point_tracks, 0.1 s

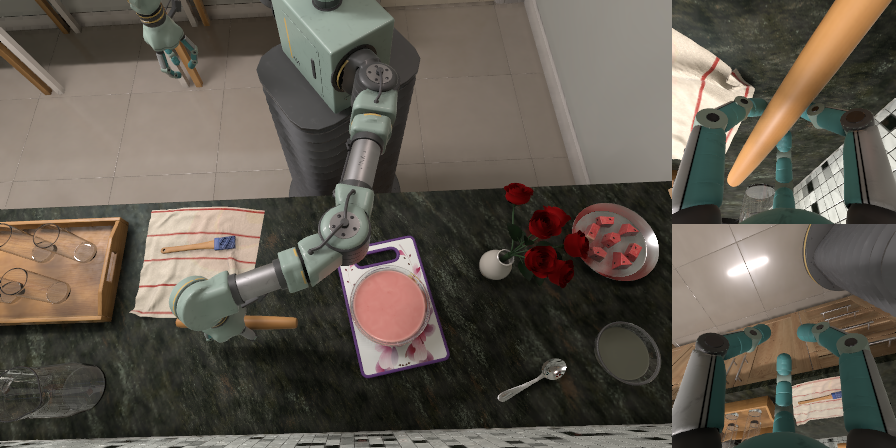R -425 -433 1028, 4 36 93, 69 67 -28, 34, tips 0 -25 147, 21 12 146, -22 13 147. L -224 233 855, 4 42 91, 86 45 -25, 35, tips 0 24 146, 25 -14 146, -21 -12 145. Base. Camera 1899, -4 -35 -93
0: (159.4, 28.1, 0.916)
1: (174.5, 59.6, 1.035)
2: (185.7, 70.3, 1.021)
3: (0.000, -0.025, 0.147)
4: (0.021, 0.012, 0.146)
5: (-0.022, 0.013, 0.147)
10: (219.6, 315.0, 0.747)
11: (246.2, 331.7, 0.849)
12: (227.1, 319.2, 0.862)
13: (0.000, 0.024, 0.146)
14: (0.025, -0.014, 0.146)
15: (-0.021, -0.012, 0.145)
base: (0.000, 0.000, 0.000)

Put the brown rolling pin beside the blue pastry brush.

0: (159.4, 28.1, 0.916)
1: (174.5, 59.6, 1.035)
2: (185.7, 70.3, 1.020)
4: (0.021, 0.012, 0.147)
5: (-0.021, 0.012, 0.147)
10: (203.4, 287.7, 0.782)
11: (228.0, 305.2, 0.886)
12: (214.7, 297.0, 0.896)
13: (0.001, 0.023, 0.145)
14: (0.015, -0.009, 0.143)
15: (-0.017, -0.014, 0.145)
